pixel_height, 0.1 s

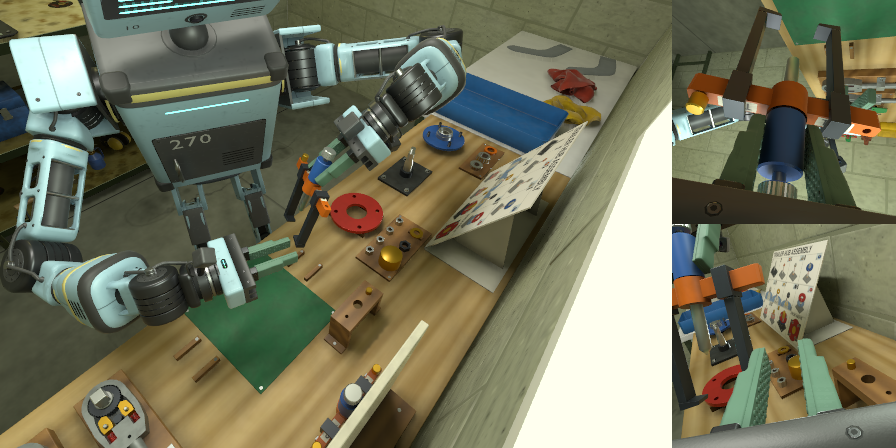R -52 493 366, 89 2 46, 46 3 -89, 24. L -1 411 486, -72 63 -29, 35 -3 -94, 30. Base. Camera 701, 5 75 66, 100 -7 0

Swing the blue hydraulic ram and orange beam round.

R289259196488511527500 L325168278501524491470 B500500500
